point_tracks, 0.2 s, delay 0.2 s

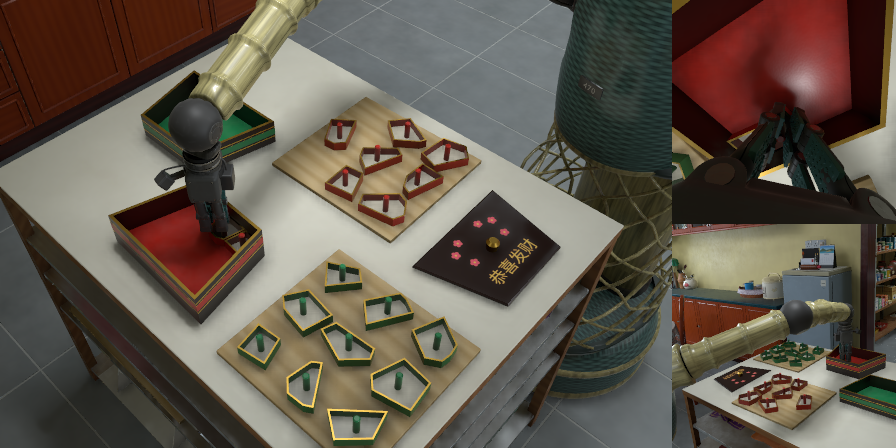R -228 -7 1328, 0 66 75, 0 -75 66, 11. Base. Camera 1049, 0 -67 -74
0: (204.6, 173.7, 1.238)
1: (212.6, 225.6, 1.318)
2: (214.5, 213.4, 1.338)
base: (0.000, 0.000, 0.000)

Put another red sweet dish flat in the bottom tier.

0: (204.5, 173.8, 1.238)
1: (212.1, 228.8, 1.313)
2: (214.8, 210.6, 1.343)
